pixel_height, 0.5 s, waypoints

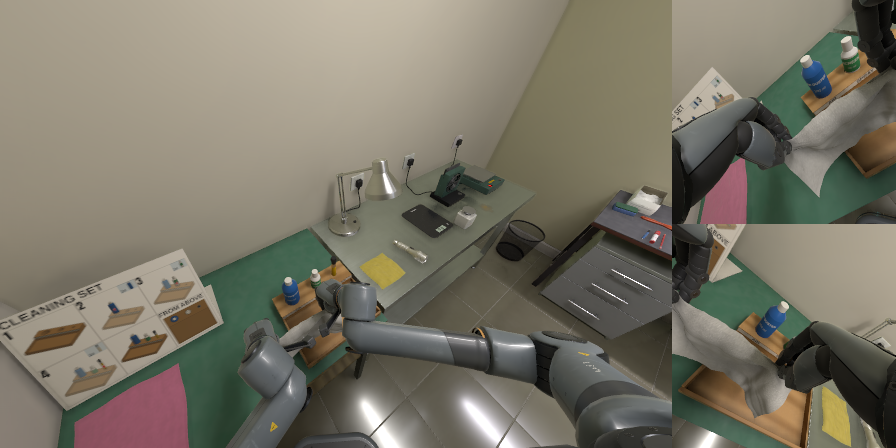R -25 636 318, 0 100 1, -57 -1 82, 0, tips 16 47 120, 24 58 125, 6 57 125, -13 50 121. L -173 641 216, -2 100 0, 56 1 -83, 0, tips 19 -47 120, 24 -58 125, 6 -54 123, -13 -51 121. Camera 803, 0 68 73, 100 0 0

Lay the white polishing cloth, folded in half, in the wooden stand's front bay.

R371297168500499500500t506527484i498475488m500487493r500500500 L322333164500499499500t503473484i498523489m500509495r500500500
